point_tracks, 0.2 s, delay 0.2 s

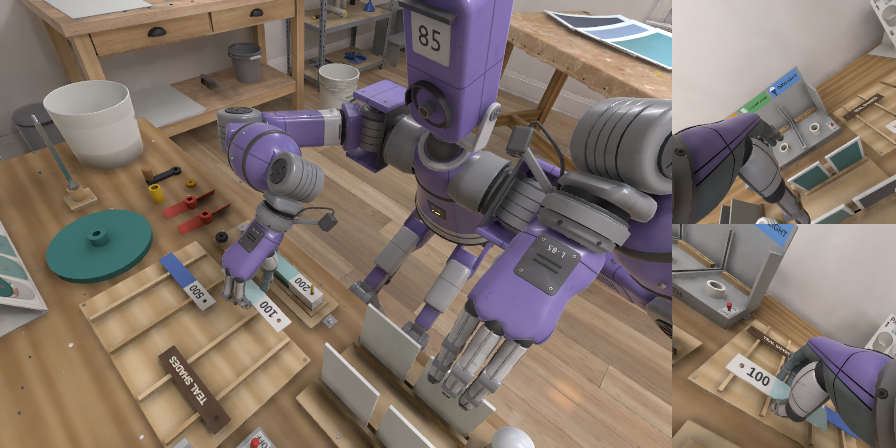R -144 122 639, -9 72 69, -71 44 -55, 25, tips 15 28 124, 24 68 125, 7 68 125, -10 42 56. L 140 116 370, -7 70 71, 69 -48 54, 96, tips 15 12 123, 21 -106 124, 4 -106 125, -13 -107 122. Base. Camera 632, 7 -71 -71
0: (248.5, 245.7, 0.557)
1: (264.0, 284.9, 0.652)
2: (242.9, 298.7, 0.627)
3: (0.015, 0.028, 0.124)
4: (0.024, 0.068, 0.125)
5: (0.007, 0.068, 0.125)
6: (-0.010, 0.042, 0.056)
10: (522.7, 262.9, 0.285)
11: (497.1, 302.2, 0.401)
12: (441.8, 376.0, 0.339)
13: (0.015, 0.012, 0.123)
14: (0.021, -0.106, 0.124)
15: (0.004, -0.106, 0.125)
16: (-0.013, -0.107, 0.122)
base: (0.000, 0.000, 0.000)

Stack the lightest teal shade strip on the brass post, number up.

0: (281.8, 216.6, 0.612)
1: (289.3, 257.9, 0.704)
2: (276.9, 266.1, 0.687)
3: (0.017, 0.045, 0.120)
4: (0.023, 0.059, 0.123)
5: (0.006, 0.061, 0.122)
6: (-0.010, 0.043, 0.056)
10: (522.6, 262.8, 0.285)
11: (497.1, 302.3, 0.401)
12: (441.8, 376.0, 0.338)
